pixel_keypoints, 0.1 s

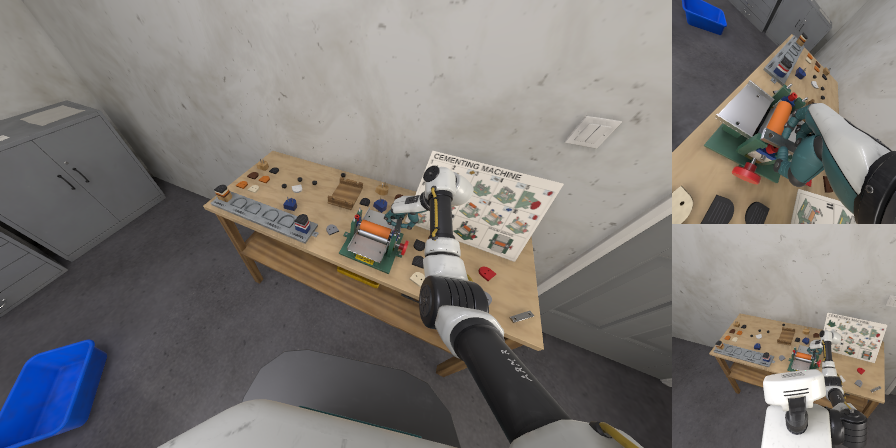R 211 8 764, -1 63 77, -90 -34 27, 5, tips 17 33 106, 20 60 109, 6 45 63, -10 43 56, -22 42 51. Base. Camera 727, 0 -66 -75

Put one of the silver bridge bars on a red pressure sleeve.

R569467504562505505558502502t500509496i501487492m500500500r500500500l500500500 B500500500
